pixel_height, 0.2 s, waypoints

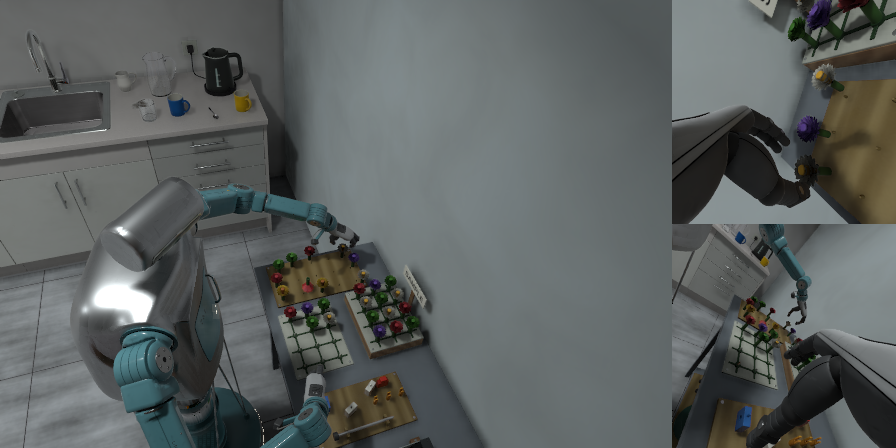R 16 1231 567, 3 97 26, 10 -26 96, 96, tips 15 -12 123, 21 106 124, 4 106 125. L 111 1322 1226, 1 94 33, -100 -1 6, 55, tips 15 -12 124, 21 -82 126, 4 -82 125. Base. Camera 1424, 5 70 71, 100 -6 0

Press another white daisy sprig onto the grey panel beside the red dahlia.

R313393193t500500500i500500500 L343241099501499500501t500500500i500500500m500500500 B500500500
